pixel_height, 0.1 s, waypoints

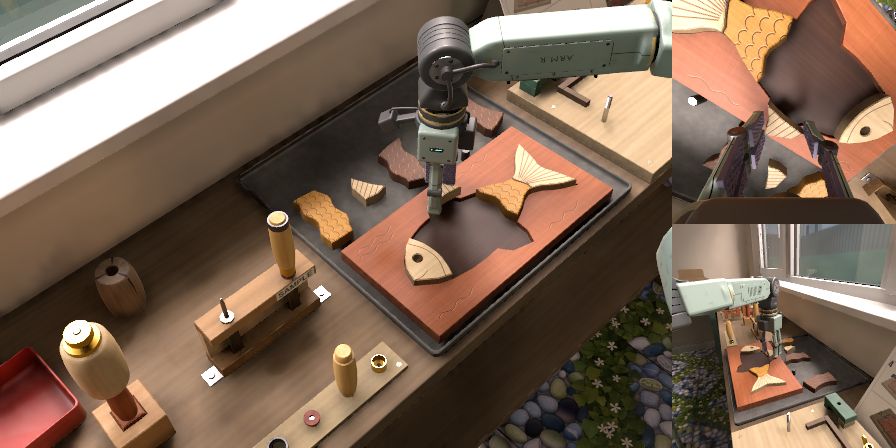R 96 815 749, 0 100 -1, -23 -1 -97, 50. Base. Camera 876, -5 76 65, 100 7 0

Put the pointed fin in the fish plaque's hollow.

R436190057500500500495 B500500500
